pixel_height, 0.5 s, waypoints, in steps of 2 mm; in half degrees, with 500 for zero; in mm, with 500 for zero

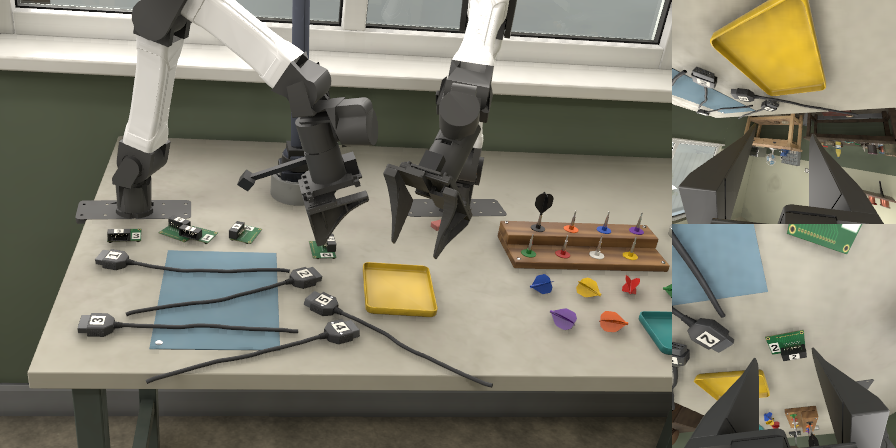R 20 653 1154, 31 95 4, -16 1 99, 69. L 172 599 1035, -40 68 -62, 83 -2 -55, 69. Camera 1500, 4 49 87, 100 -8 0

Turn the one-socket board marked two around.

R317231420500500500497 L416242451500501500500
